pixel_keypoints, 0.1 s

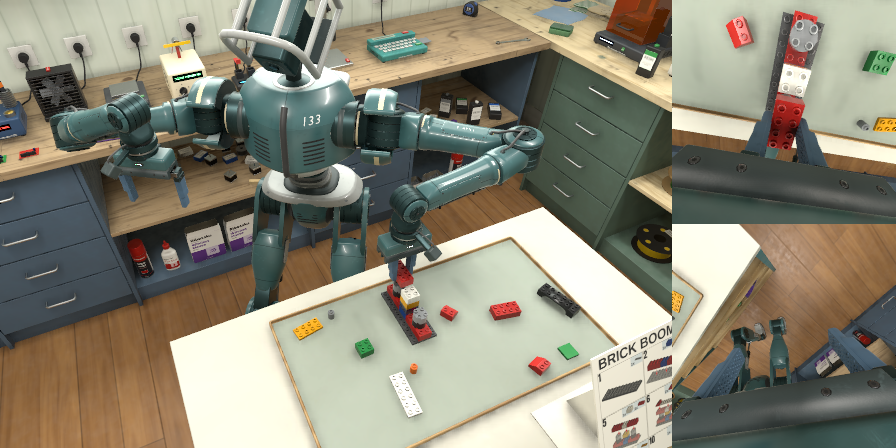R -385 -57 1054, 2 73 68, -98 -11 15, 110. L 151 111 1122, 2 73 68, -92 27 -27, 31. Base. Camera 958, -2 -73 -68

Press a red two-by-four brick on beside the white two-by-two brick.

L568518503556577504571569502
